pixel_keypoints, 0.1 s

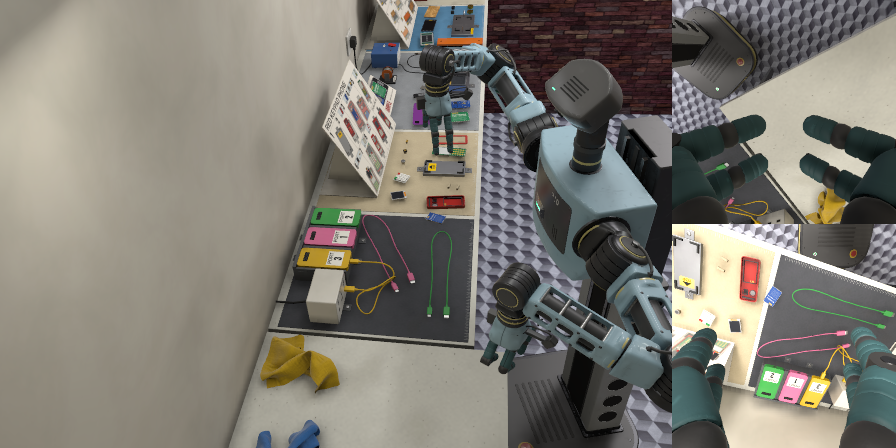R 271 -237 1715, 11 74 66, 11 65 -75, 112, tips 19 -66 131, 19 66 131, -19 66 131, -19 -66 131. L 353 277 1323, 10 74 67, -62 57 -54, 26, tips 19 21 109, 19 -21 109, -19 -21 109, -19 21 109. Base. Camera 1321, -11 -74 -66

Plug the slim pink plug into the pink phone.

R599308500594347500605387500t500500500i500500500m500500500r500500500 L673642500665708501673689499t500500500i500501500m500500500r500500500 B501508552
